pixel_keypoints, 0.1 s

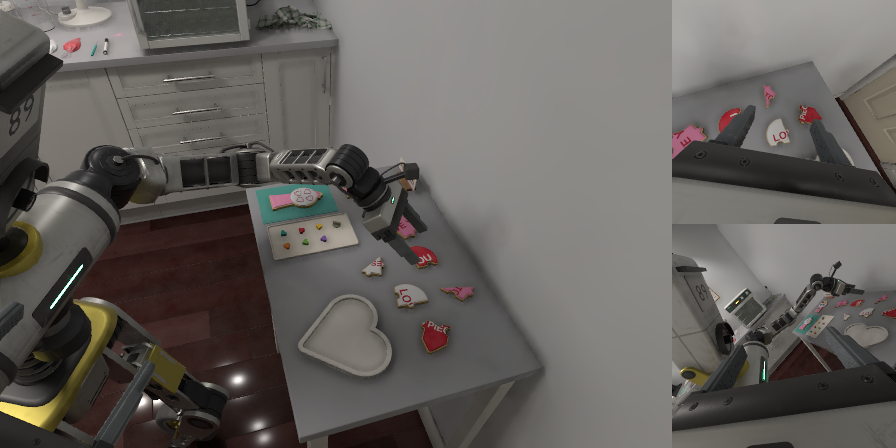R -224 108 374, 17 -55 82, 88 46 13, 110. L 157 35 844, 66 66 36, -30 67 -67, 77. Base. Camera 790, 3 -70 -71

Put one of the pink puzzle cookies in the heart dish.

R130884500 L561490522597570531598520526 B500500500
